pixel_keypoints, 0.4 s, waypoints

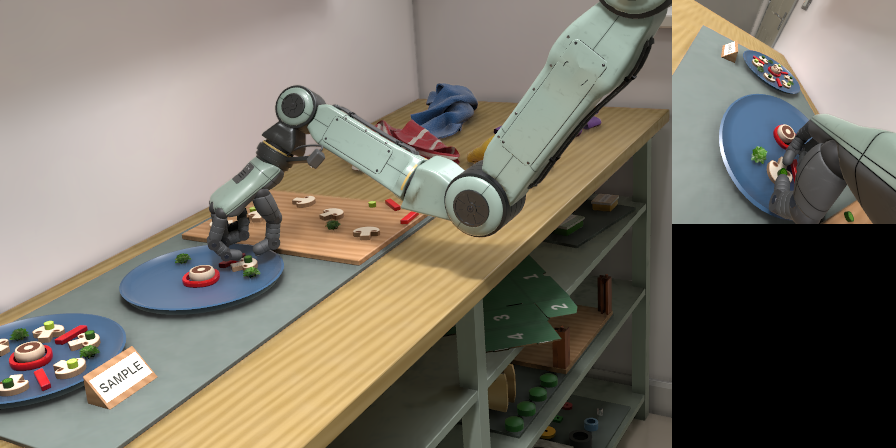R -148 57 1633, 8 94 34, -94 18 -28, 8, tips 22 36 128, 24 73 131, 8 52 82, -13 49 73. Base. Camera 627, -10 -93 -34

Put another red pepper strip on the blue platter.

R426409511443509511424515509t501497501i500506500m500500507r500499505 B501500500
